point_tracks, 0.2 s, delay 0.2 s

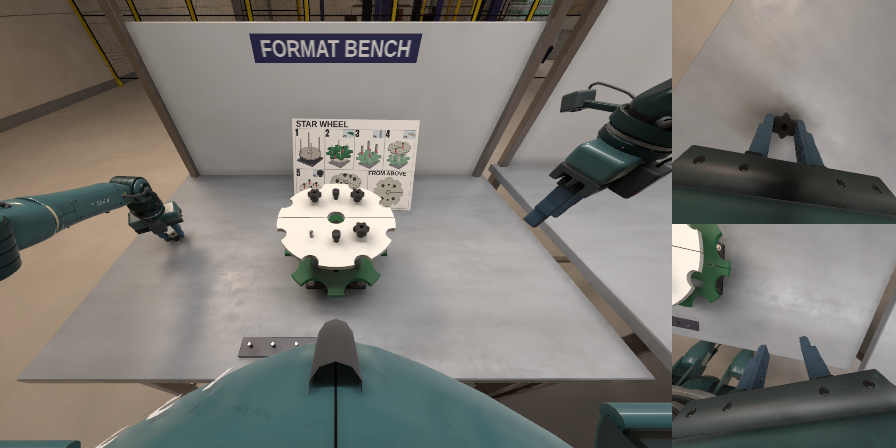R 331 -17 352, -6 62 78, 91 -29 30, 43. L -509 36 703, -10 56 82, 89 -32 33, 28. Base. Head 0 45. Camera 543, 0 -71 -71
0: (627.9, 143.6, 0.258)
1: (532.3, 217.9, 0.343)
2: (557.6, 206.6, 0.362)
10: (151.0, 211.1, 0.605)
11: (181.5, 231.8, 0.711)
12: (164.1, 237.0, 0.695)
base: (0.000, 0.000, 0.000)
head: (0.000, 0.785)

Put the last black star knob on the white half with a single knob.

0: (627.4, 143.5, 0.259)
1: (532.1, 217.8, 0.343)
2: (557.3, 206.5, 0.362)
10: (149.5, 199.9, 0.566)
11: (176.7, 225.1, 0.667)
12: (169.0, 227.3, 0.661)
head: (-0.001, 0.782)
